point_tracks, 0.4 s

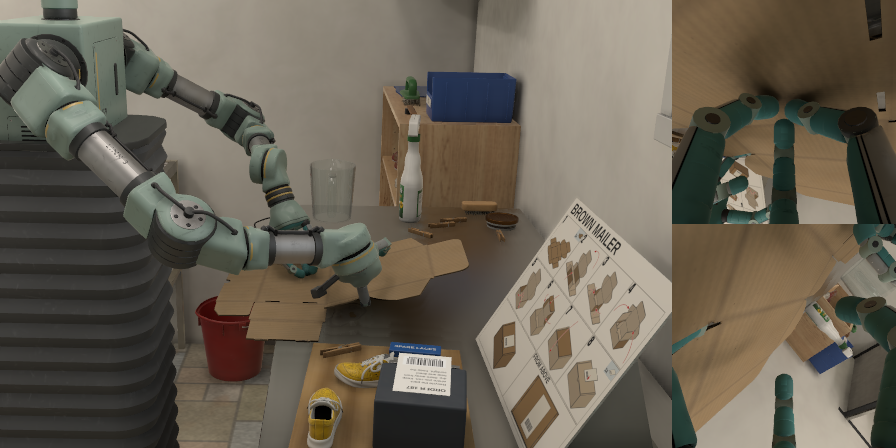R 49 89 1543, 11 20 97, -17 -96 22, 94, tips 0 -60 146, 45 26 147, -46 26 147. L -63 96 1660, 35 93 -12, 7 11 99, 9, tips 0 9 145, 12 -7 146, -12 -7 147. Base. Camera 1487, 2 -95 -30
0: (354.8, 259.0, 1.426)
1: (365.0, 297.1, 1.531)
2: (354.8, 240.4, 1.555)
3: (0.000, -0.060, 0.146)
4: (0.045, 0.026, 0.147)
5: (-0.046, 0.026, 0.147)
10: (285.9, 215.7, 1.675)
11: (306.0, 269.0, 1.674)
12: (304.5, 268.3, 1.646)
13: (0.000, 0.009, 0.145)
14: (0.012, -0.007, 0.146)
15: (-0.012, -0.007, 0.147)
base: (0.000, 0.000, 0.000)

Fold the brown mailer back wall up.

0: (321.3, 244.0, 1.442)
1: (353.2, 284.2, 1.528)
2: (324.5, 241.0, 1.574)
3: (0.000, -0.052, 0.146)
4: (0.046, 0.027, 0.147)
5: (-0.046, 0.027, 0.147)
10: (285.8, 219.1, 1.677)
11: (305.9, 272.5, 1.682)
12: (303.9, 271.7, 1.642)
13: (0.000, 0.026, 0.151)
14: (0.013, -0.007, 0.147)
15: (-0.013, -0.007, 0.146)
base: (0.000, 0.000, 0.001)
